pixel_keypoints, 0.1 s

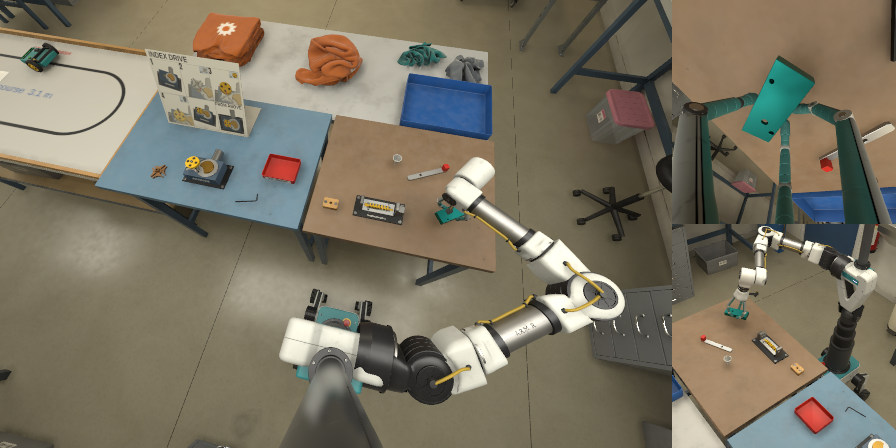R 456 -63 949, 22 26 94, -38 -87 33, 42, tips 0 -49 200, 14 10 200, -13 10 200. Base. Camera 1783, -1 -36 -93

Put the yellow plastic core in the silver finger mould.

R619456480614480487606466481t500525497i495482495m504482496 B500500500
